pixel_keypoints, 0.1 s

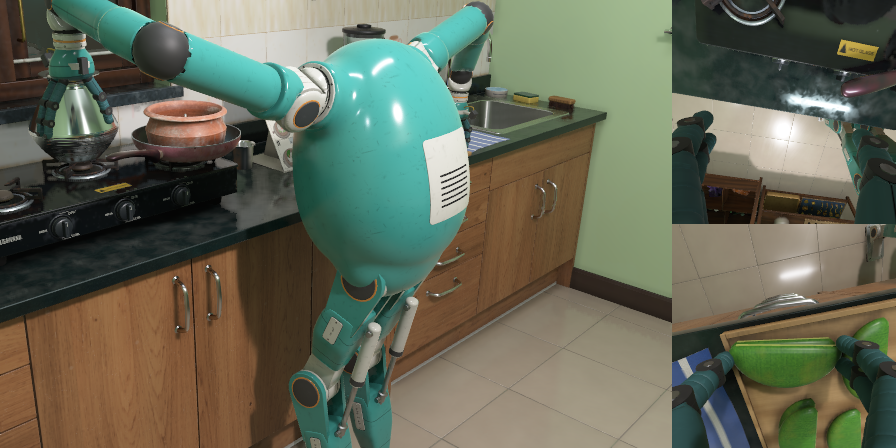R 380 -251 2427, -3 94 35, -78 19 -59, 96, tips 0 -56 146, 12 57 147, -12 57 147. L -511 -199 1491, -3 93 36, 59 -28 76, 126, tips 0 75 145, 12 -74 147, -12 -74 147. Base. Camera 661, 3 -93 -36

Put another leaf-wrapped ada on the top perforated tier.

R619327500626379498606385502t500509501i500493501m500493501 B500500500
